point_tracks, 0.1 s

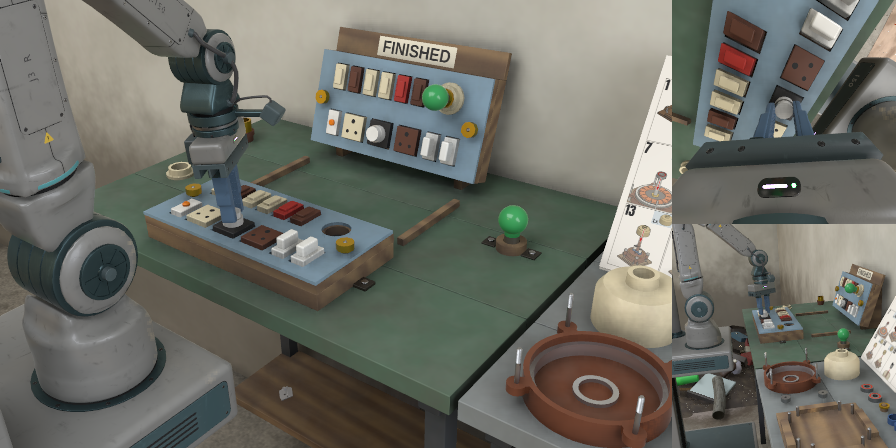R -150 -22 1098, 11 88 46, -16 47 -87, 24. Camera 565, -4 -88 -47
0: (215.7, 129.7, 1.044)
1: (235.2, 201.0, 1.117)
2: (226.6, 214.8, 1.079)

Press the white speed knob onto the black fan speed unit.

0: (216.7, 137.2, 1.049)
1: (234.8, 209.5, 1.118)
2: (228.5, 219.8, 1.089)
